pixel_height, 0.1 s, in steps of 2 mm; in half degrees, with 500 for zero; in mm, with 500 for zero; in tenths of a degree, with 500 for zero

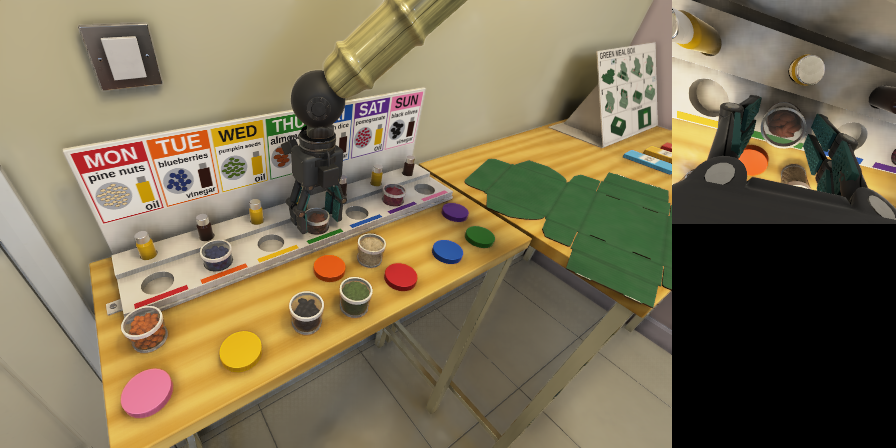R -20 416 555, 0 100 0, 84 0 54, 68. Base. Camera 1328, 3 62 79, 100 -5 0

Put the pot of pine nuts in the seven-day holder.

R316210461500500500500 B500500500
